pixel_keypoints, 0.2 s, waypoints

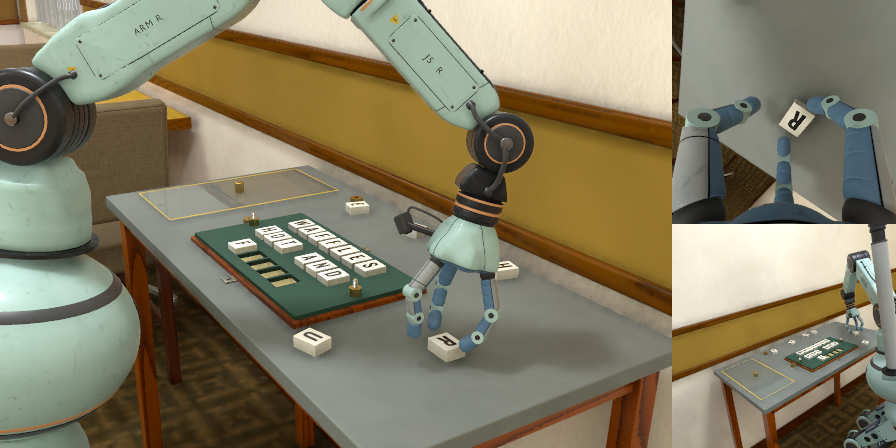R 134 136 977, -27 95 18, 83 13 54, 60, tips 0 -39 147, 33 19 147, -33 19 146. Base. Camera 498, 0 -94 -34

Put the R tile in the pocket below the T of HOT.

R629537504580663506623667503t500503500i498499500m502499500 B500500500
